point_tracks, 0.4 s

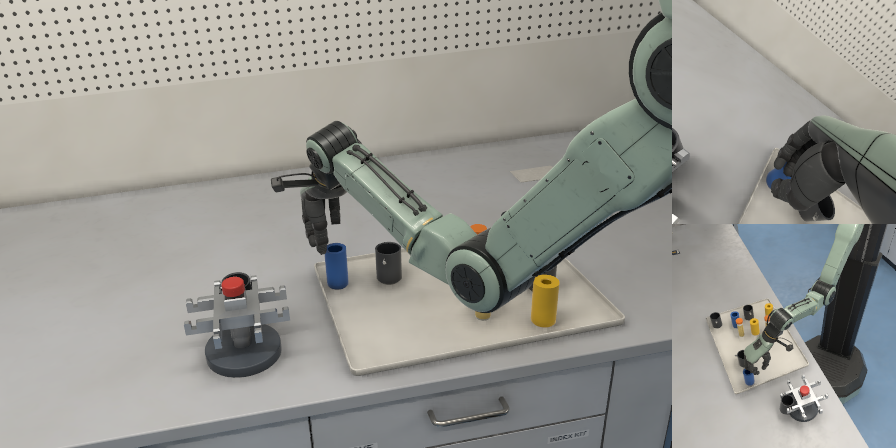R -32 34 1338, 7 91 42, -18 -40 90, 14, tips 19 40 148, 30 72 150, 9 73 150, -13 48 79. Base. Camera 1686, -7 -88 -46
0: (313.8, 183.5, 1.288)
1: (320.3, 244.2, 1.323)
2: (317.5, 236.9, 1.354)
3: (0.019, 0.040, 0.148)
4: (0.030, 0.072, 0.150)
5: (0.009, 0.073, 0.150)
6: (-0.013, 0.048, 0.079)
base: (0.000, 0.000, 0.000)

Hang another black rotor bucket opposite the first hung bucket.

0: (364.7, 175.6, 1.317)
1: (369.7, 235.0, 1.354)
2: (366.2, 227.9, 1.384)
5: (0.009, 0.074, 0.150)
6: (-0.014, 0.048, 0.079)
